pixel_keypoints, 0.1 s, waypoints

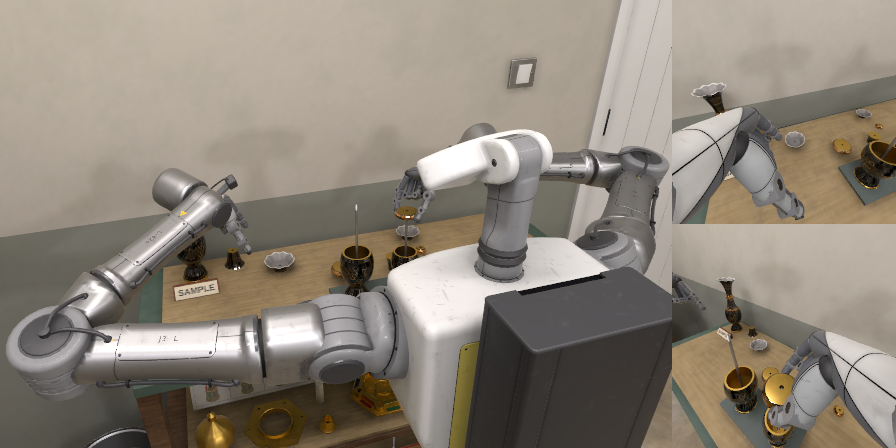R 170 -33 1219, -38 91 17, -59 -38 72, 35, tips 13 14 134, 16 81 135, 7 49 68, -11 46 60. L -200 23 1127, 51 68 53, 27 45 -85, 66, tips 10 5 134, 16 -107 135, 7 -47 80, -11 -43 71. Base. Camera 1593, -3 -88 -48

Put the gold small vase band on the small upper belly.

R588449528574520532562510523t500523496i502478495m500500501r500500500 L376457500413529498408500503t500500500i500499500m500500500r500500500 B500500500
